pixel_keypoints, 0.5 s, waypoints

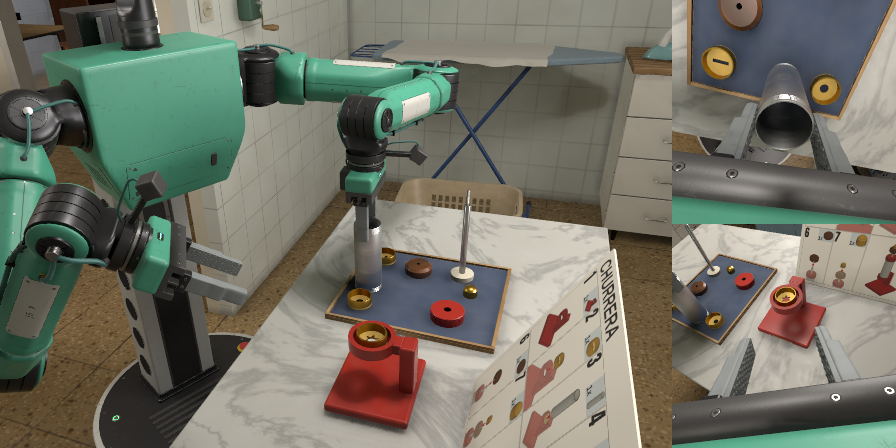R -132 72 729, 85 35 41, 23 44 -87, 59. L 57 6 1043, 4 88 47, -29 46 -84, 51. Base. Camera 633, -3 -88 -47

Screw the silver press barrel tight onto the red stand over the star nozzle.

R306536500 L530373435529483440531459437 B500500500
